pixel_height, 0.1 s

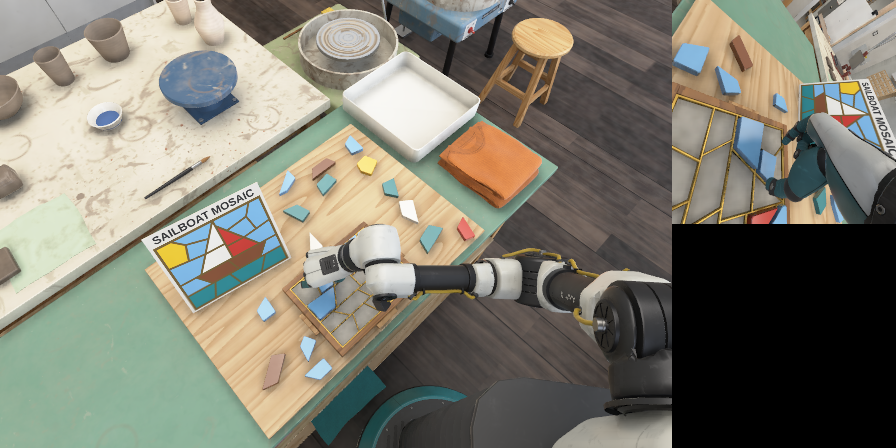R -44 860 337, -9 96 26, -96 -2 -26, 36, tips 15 11 125, 15 81 126, 6 44 71, -10 41 61, -21 39 56. Base. Camera 924, -1 87 49, 100 1 0

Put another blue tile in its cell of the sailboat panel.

R306283068491526500499t500500500m500500503r500499505l500500502 B500500500
